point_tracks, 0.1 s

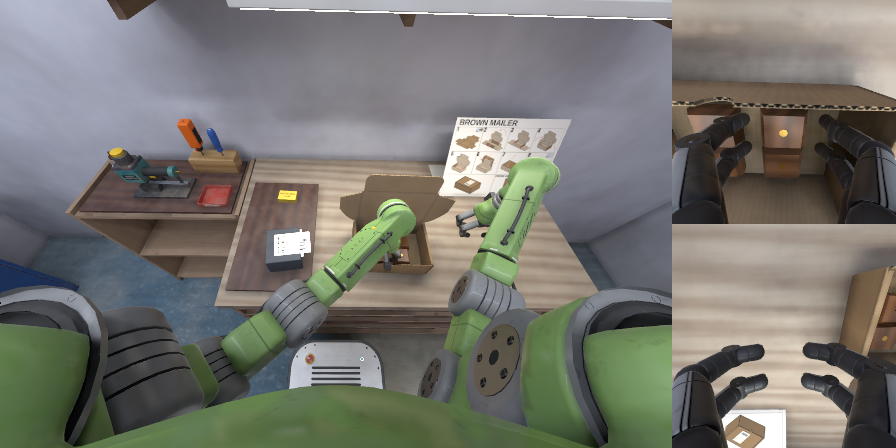R 434 24 714, -2 51 86, -100 -1 -1, 37, tips 18 -26 130, 18 26 130, -18 26 131, -18 -26 131. L 141 101 764, -1 46 89, -100 -3 0, 76, tips 19 46 147, 18 -46 146, -18 -46 146, -18 46 147. Base. Head 0 57. Camera 728, 2 -54 -84
0: (495.0, 209.5, 0.611)
1: (480.0, 230.7, 0.714)
2: (462.4, 230.5, 0.713)
3: (0.018, -0.026, 0.130)
4: (0.018, 0.026, 0.130)
5: (-0.018, 0.026, 0.131)
6: (-0.018, -0.026, 0.131)
10: (383.4, 238.9, 0.657)
11: (362.1, 252.3, 0.764)
12: (390.4, 253.2, 0.764)
13: (0.019, 0.046, 0.147)
14: (0.018, -0.046, 0.146)
15: (-0.018, -0.046, 0.146)
16: (-0.018, 0.046, 0.147)
base: (0.000, 0.000, 0.000)
head: (0.002, 0.995)

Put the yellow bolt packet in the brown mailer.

0: (495.1, 209.5, 0.610)
1: (480.0, 230.7, 0.714)
2: (462.4, 230.5, 0.713)
4: (0.018, 0.027, 0.130)
6: (-0.018, -0.025, 0.130)
10: (386.2, 232.5, 0.628)
11: (363.5, 247.3, 0.735)
12: (393.1, 248.3, 0.734)
13: (0.019, 0.047, 0.147)
14: (0.018, -0.047, 0.146)
15: (-0.018, -0.047, 0.146)
head: (0.001, 0.993)
